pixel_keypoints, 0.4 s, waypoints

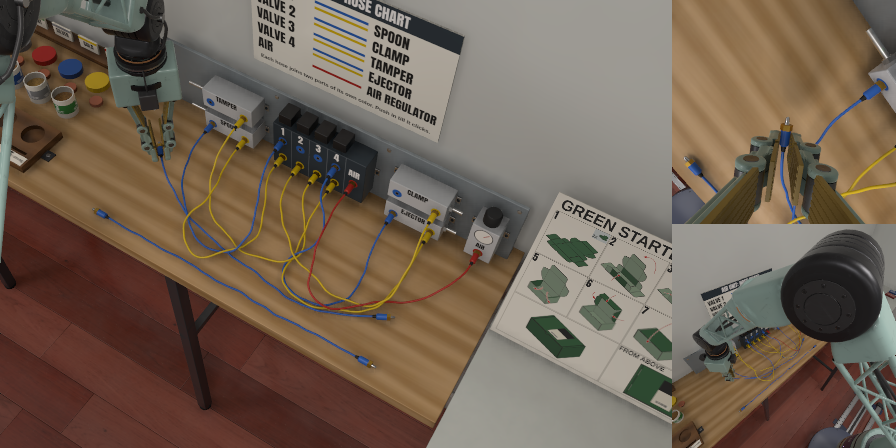R -357 -154 1501, -6 58 81, 97 -16 18, 11. Base. Camera 2098, 5 -57 -82

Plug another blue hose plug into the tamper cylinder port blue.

R336286495338350498348353493 B500500500
